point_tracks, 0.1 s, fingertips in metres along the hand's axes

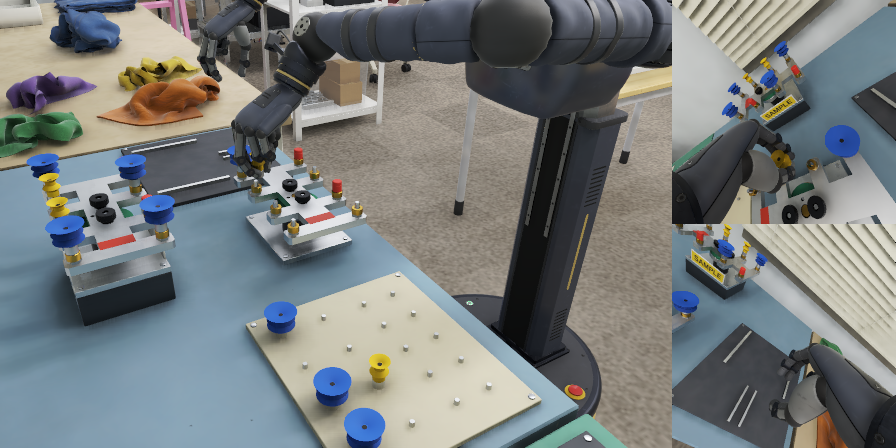R -217 -308 1203, 0 85 52, -87 25 -42, 37, tips 15 21 124, 24 72 125, 6 73 125, -10 40 66, -21 39 59. L -125 -93 960, -1 85 52, 81 -30 51, 6, tips 15 -35 124, 24 -56 126, 6 -56 125, -10 -43 56, -22 -42 51. Base. Camera 547, 1 -85 -52
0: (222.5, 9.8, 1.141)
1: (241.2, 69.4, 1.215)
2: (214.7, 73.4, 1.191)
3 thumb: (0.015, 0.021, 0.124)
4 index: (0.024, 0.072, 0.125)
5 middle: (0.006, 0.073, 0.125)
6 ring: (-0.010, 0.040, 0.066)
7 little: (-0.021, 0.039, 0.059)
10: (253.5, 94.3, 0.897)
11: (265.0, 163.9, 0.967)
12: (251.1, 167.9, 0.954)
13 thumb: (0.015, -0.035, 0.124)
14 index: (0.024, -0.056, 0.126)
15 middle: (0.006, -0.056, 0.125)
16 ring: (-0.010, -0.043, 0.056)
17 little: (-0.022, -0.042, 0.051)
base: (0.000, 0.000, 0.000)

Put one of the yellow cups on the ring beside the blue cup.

0: (222.6, 9.8, 1.141)
1: (241.3, 69.4, 1.215)
2: (214.8, 73.5, 1.191)
4 index: (0.024, 0.073, 0.125)
5 middle: (0.006, 0.073, 0.126)
7 little: (-0.021, 0.040, 0.059)
10: (248.4, 93.4, 0.916)
11: (258.7, 162.1, 0.984)
12: (248.0, 165.1, 0.974)
13 thumb: (0.017, -0.049, 0.120)
14 index: (0.022, -0.047, 0.123)
15 middle: (0.006, -0.050, 0.123)
17 little: (-0.021, -0.041, 0.051)
